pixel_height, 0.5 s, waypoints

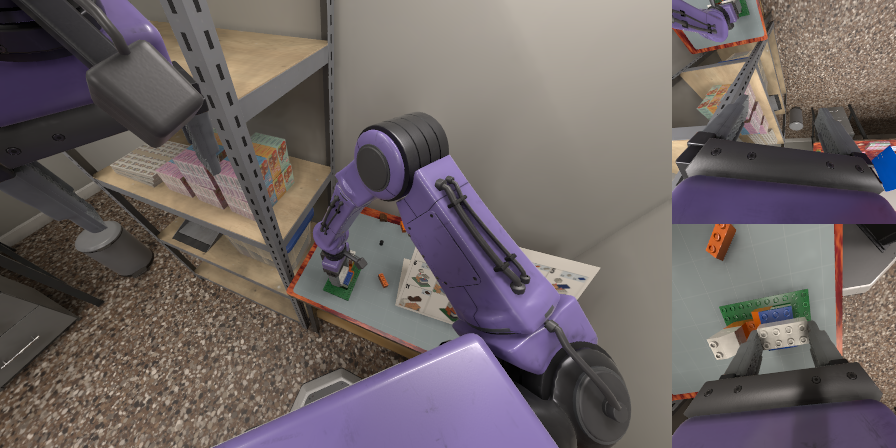R 14 679 338, 13 99 -6, -41 0 -91, 62. L -168 136 159, -22 96 20, -69 -1 -73, 94. Base. Camera 757, 0 78 63, 100 0 0

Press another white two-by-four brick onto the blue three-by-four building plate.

R339274064500499500490 L152181621500500500500 B500500500
